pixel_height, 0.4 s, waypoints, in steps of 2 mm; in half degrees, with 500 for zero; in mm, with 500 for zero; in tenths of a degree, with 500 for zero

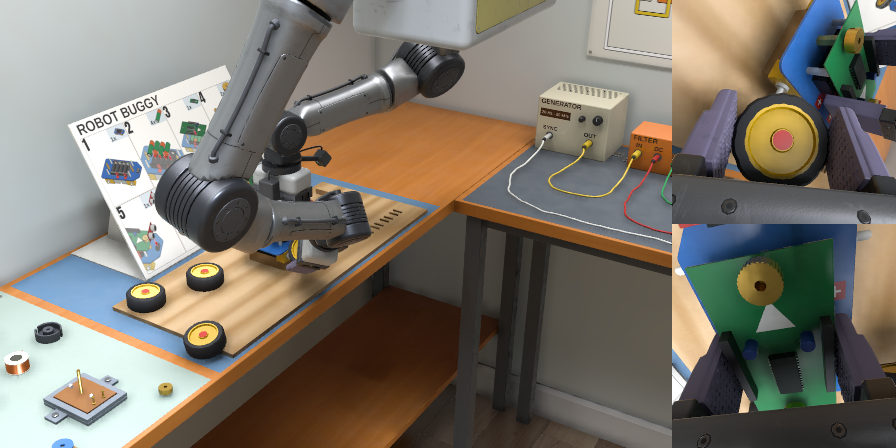R -100 746 1532, 1 100 -1, 82 -1 -57, 63. L -65 746 1427, -42 62 66, 8 -70 71, 63. Base. Camera 1672, 0 44 90, 100 1 0

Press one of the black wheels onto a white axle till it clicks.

R283220463500500500485 L310240465517462467488 B500500500
